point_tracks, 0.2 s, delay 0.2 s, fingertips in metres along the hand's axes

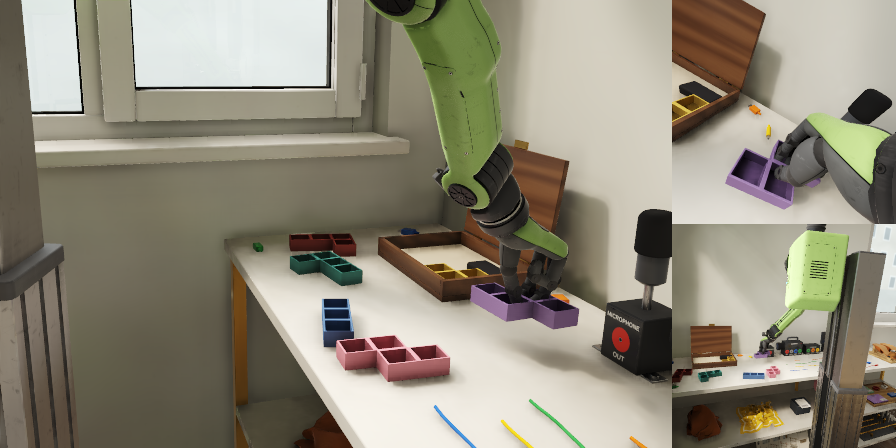R 255 101 951, -3 92 39, 94 -11 33, 2, tips 15 39 125, 24 55 126, 6 56 125, -10 42 56. Base. Camera 1154, 2 -97 -25
0: (534.0, 215.3, 0.904)
1: (515.1, 297.7, 0.947)
2: (528.5, 295.4, 0.954)
3 thumb: (0.015, 0.039, 0.125)
4 index: (0.024, 0.055, 0.126)
5 middle: (0.006, 0.056, 0.125)
6 ring: (-0.010, 0.042, 0.056)
base: (0.000, 0.000, 0.000)

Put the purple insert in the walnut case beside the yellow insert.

0: (526.7, 206.8, 0.902)
1: (510.7, 289.0, 0.948)
2: (524.1, 287.3, 0.952)
3 thumb: (0.017, 0.054, 0.119)
4 index: (0.022, 0.047, 0.123)
5 middle: (0.006, 0.049, 0.122)
